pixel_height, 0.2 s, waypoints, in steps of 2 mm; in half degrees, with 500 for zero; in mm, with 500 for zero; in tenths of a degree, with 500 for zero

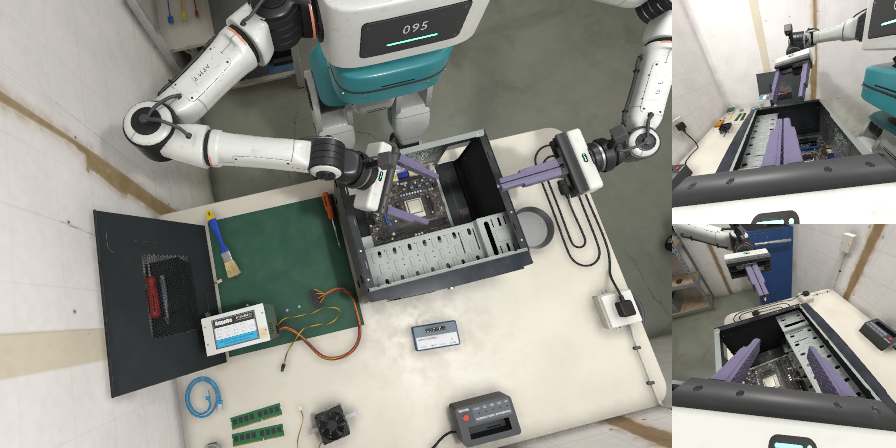R 183 797 240, 79 60 -10, -23 15 -96, 88. L 351 789 268, -95 21 -24, -24 0 97, 1. Base. Camera 1802, -1 97 22, 100 1 0

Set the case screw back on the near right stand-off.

R427198507496488486498 L502184508496500517499 B500500500
